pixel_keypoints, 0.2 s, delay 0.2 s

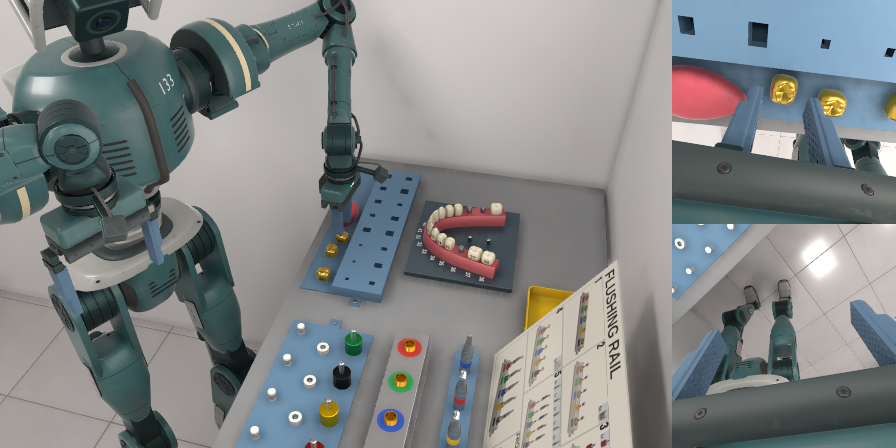R -279 69 822, 3 79 62, -67 47 -58, 110. L 14 -2 1413, 4 79 61, -38 58 -72, 36. Base. Camera 923, -3 -79 -62

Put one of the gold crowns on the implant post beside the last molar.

R257465500 L504435504500514504510491504
